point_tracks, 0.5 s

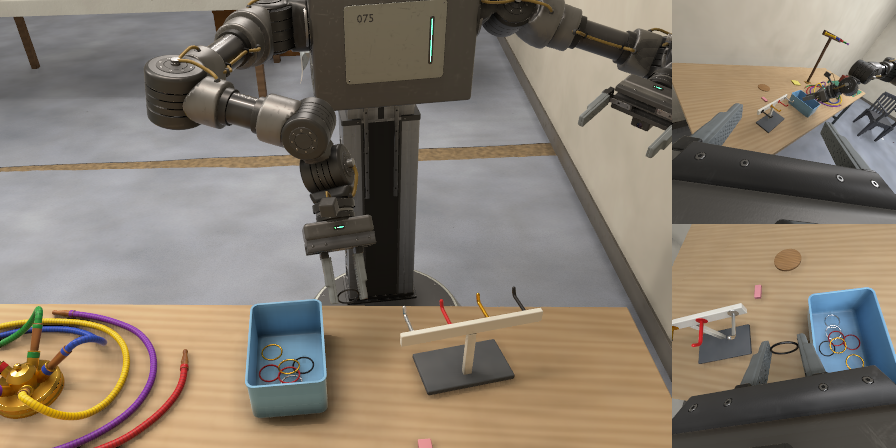R 20 113 951, 16 98 -12, -98 15 -14, 37. L 461 -149 964, -74 58 -34, -66 -50 56, 110. Camera 786, -5 -81 -58
0: (335.0, 220.3, 0.965)
1: (364.3, 290.4, 0.955)
2: (329.9, 296.1, 0.947)
10: (657.7, 94.5, 1.005)
11: (581.7, 115.9, 1.000)
12: (655.5, 149.3, 0.928)

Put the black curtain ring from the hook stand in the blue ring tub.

0: (273.6, 238.5, 0.934)
1: (299.5, 309.4, 0.950)
2: (270.6, 314.6, 0.943)
10: (657.7, 94.6, 1.005)
11: (581.7, 116.0, 1.000)
12: (655.6, 149.4, 0.928)
